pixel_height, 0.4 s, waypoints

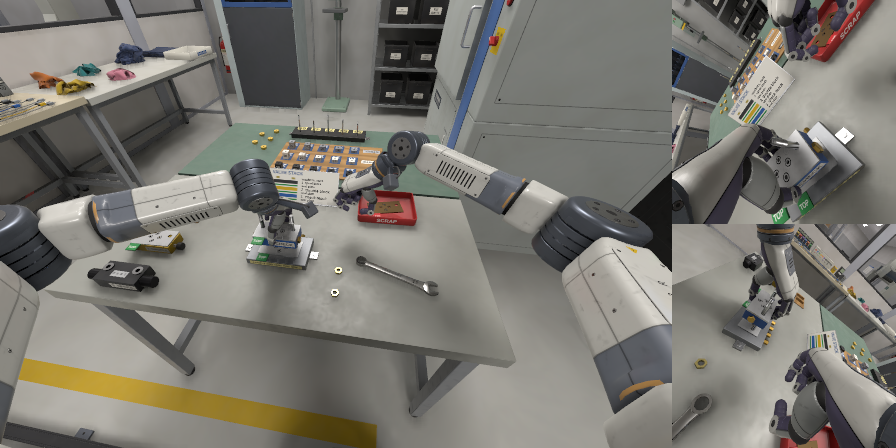R 51 438 514, 0 100 0, -95 0 31, 16, tips 17 26 106, 17 69 107, 6 44 74, -10 40 66, -21 39 60. L -149 453 453, -23 97 -5, -23 -11 -97, 50, tips 16 -16 124, 21 -82 125, 4 -81 125, -12 -79 121, -27 -75 109. Base. Head -2 43. Camera 531, 0 68 73, 100 0 0

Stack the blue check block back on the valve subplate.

R354212094t500500500i500499500m500500500r500500499l500500499 L278239055500500500486t501466490i499522496m500512497r501503500l500500500 B500500500
